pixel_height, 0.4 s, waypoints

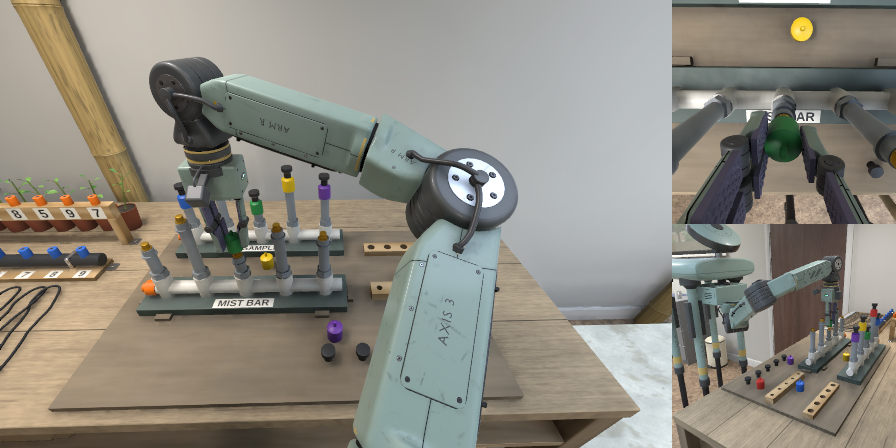R -187 311 396, 0 100 0, 100 0 3, 27. Base. Head 0 35. Camera 488, 0 58 82, 100 0 0

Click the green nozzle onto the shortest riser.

R234244159500500500490 B500500500 E501499
